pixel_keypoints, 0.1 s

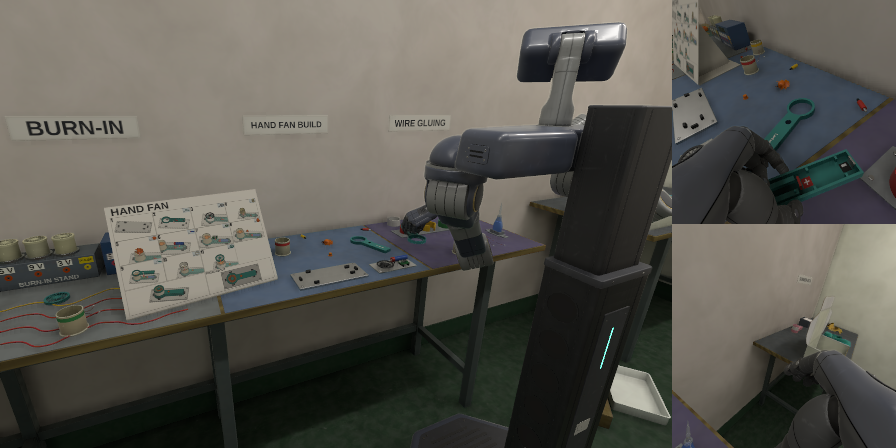R 782 -216 1272, -8 64 77, 73 -48 48, 96, tips 15 -12 123, 21 106 124, 4 106 125, -13 107 122, -28 104 102. L 292 28 1352, -6 72 69, 99 -4 13, 18, tips 15 -24 124, 16 -70 125, 6 -45 65, -10 -42 58, -21 -41 53. Base. Camera 533, 1 -95 -32

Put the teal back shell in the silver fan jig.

R732369500706420500720400500 L574472494572507492567507496t500495499i501505499m500500500r500500500l501501500
